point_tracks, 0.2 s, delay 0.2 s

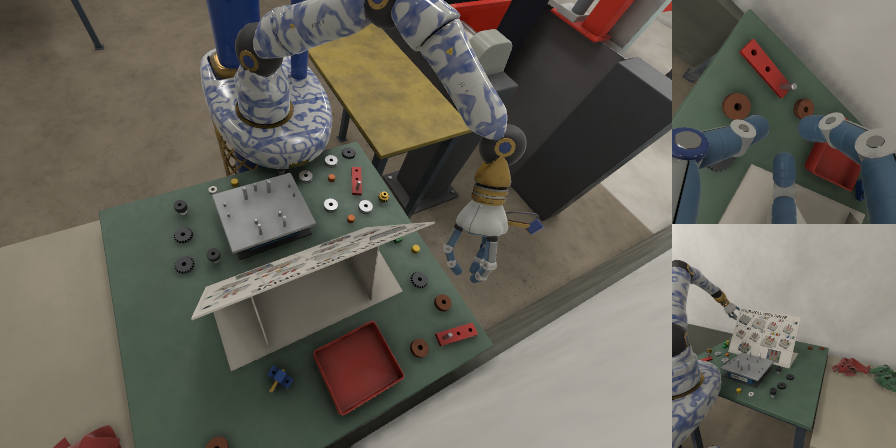R 273 95 649, -8 93 36, -76 18 -63, 26, tips 0 -21 147, 18 10 146, -18 10 146. Base. Camera 725, 12 -51 -85
0: (482.7, 214.5, 0.606)
1: (473.8, 266.6, 0.664)
2: (462.7, 272.6, 0.635)
3: (0.000, -0.021, 0.147)
4: (0.018, 0.010, 0.146)
5: (-0.018, 0.010, 0.146)
base: (0.000, 0.000, 0.000)

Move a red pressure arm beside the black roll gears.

0: (480.7, 251.8, 0.629)
1: (471.7, 304.4, 0.670)
2: (457.8, 307.2, 0.646)
4: (0.018, 0.011, 0.146)
5: (-0.018, 0.011, 0.147)
